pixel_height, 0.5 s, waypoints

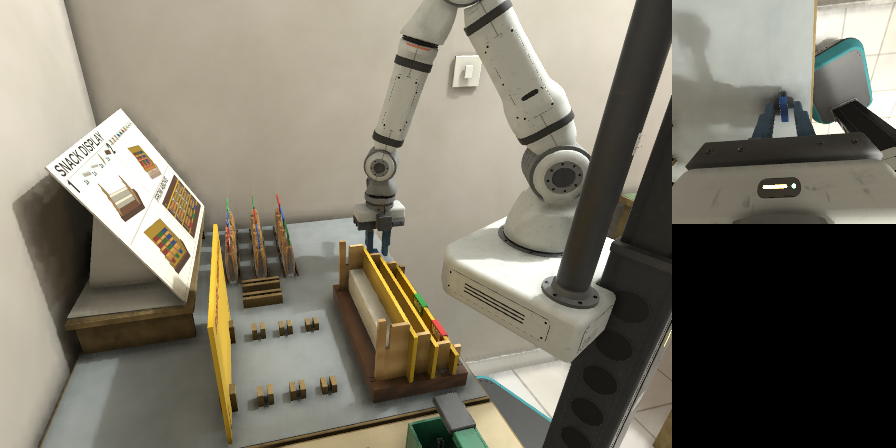R 101 510 868, 0 100 0, 97 0 23, 27. Base. Camera 537, 0 45 89, 100 0 0

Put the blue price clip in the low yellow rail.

R376252021500500501473 B500500500
